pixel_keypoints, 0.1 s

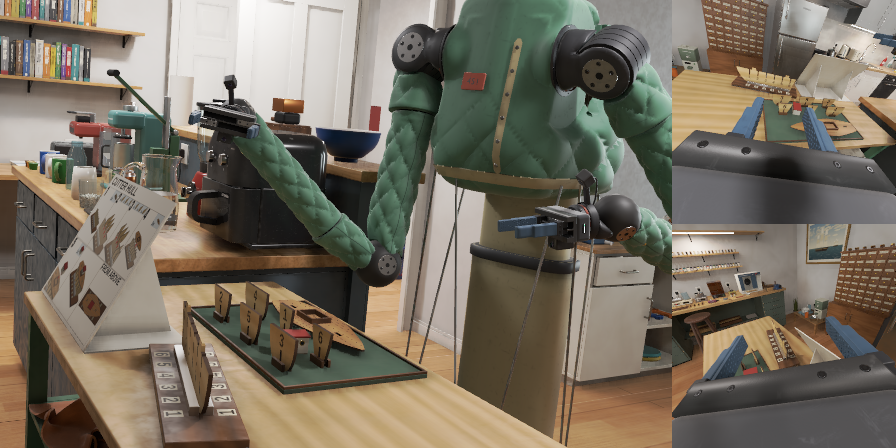R -234 -199 1600, -3 22 -97, -97 -23 -3, 110. L 314 8 1389, -96 9 -25, -27 -17 95, 55. Base. Camera 466, 9 -98 -15

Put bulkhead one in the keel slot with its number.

R394345500 L714494493646506499655513514 B500500500
